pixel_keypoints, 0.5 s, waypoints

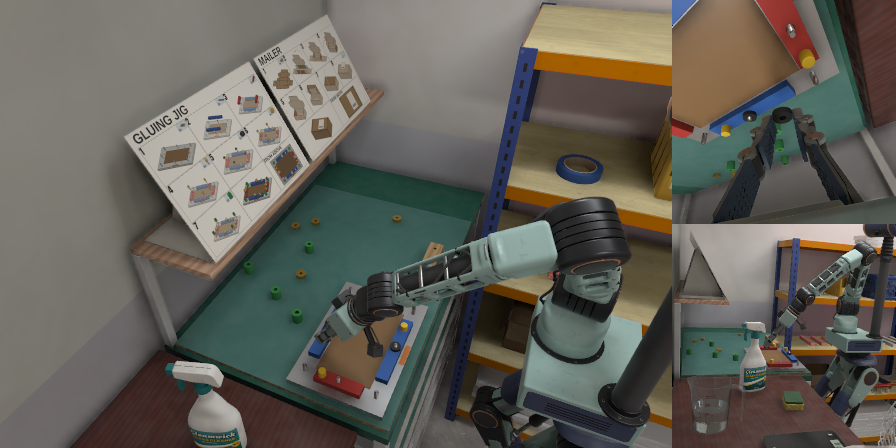R -19 248 1115, -39 42 82, -69 45 -56, 25. Base. Camera 1010, -3 -79 -62

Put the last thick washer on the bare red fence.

R524698459506708459499717471 B500500500
